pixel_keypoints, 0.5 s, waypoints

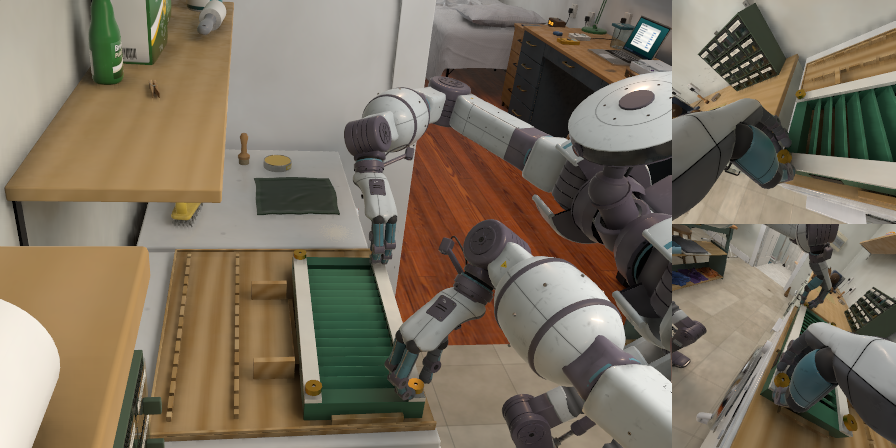R 90 58 1463, -7 89 44, 13 45 -89, 30, tips 21 33 153, 33 83 155, 9 83 155. L 132 257 1105, -10 89 45, 76 -22 61, 30, tips 22 -33 153, 34 -83 155, 9 -83 155. Base. Camera 825, 7 -87 -48

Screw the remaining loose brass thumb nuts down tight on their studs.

R545464500538532497541544503t500506500i500493500m500495500 L591641501587724498571737503t500495500i500505500m500505500 B500500500
